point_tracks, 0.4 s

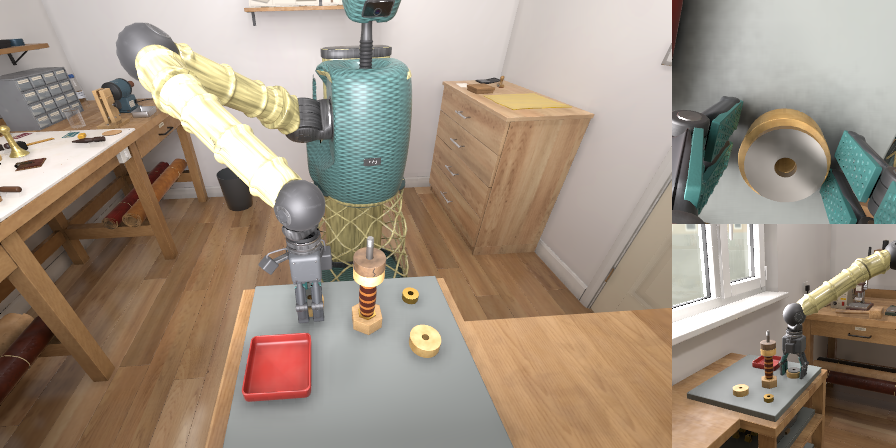R -54 161 665, 3 83 55, -10 -55 83, 68. Camera 549, -2 -83 -56
0: (304.4, 255.2, 0.599)
1: (310.1, 316.2, 0.629)
2: (308.7, 284.6, 0.702)

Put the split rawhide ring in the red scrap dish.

0: (304.1, 250.2, 0.592)
1: (309.9, 312.0, 0.622)
2: (308.5, 280.7, 0.695)
